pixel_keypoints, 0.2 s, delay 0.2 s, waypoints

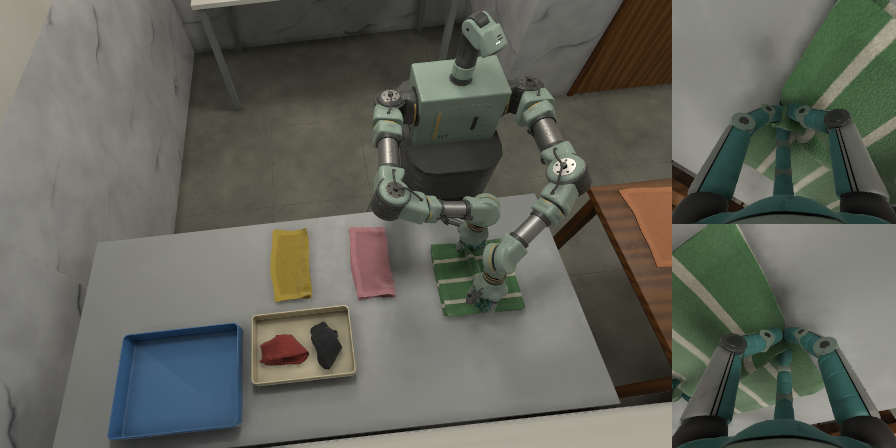R 434 72 1313, 5 48 88, 80 -55 25, 9, tips 0 -11 146, 7 5 148, -16 10 145. L 458 253 1212, 9 68 72, -91 -24 34, 6, tips 0 12 145, 4 -2 146, -12 -9 145. Base. Camera 2029, -5 -48 -88

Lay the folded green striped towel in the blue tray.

R636504494623534493631524495t500520488i472483476m524486484 L654586494640616496653621493t500482490i475514480m522515485 B500501500
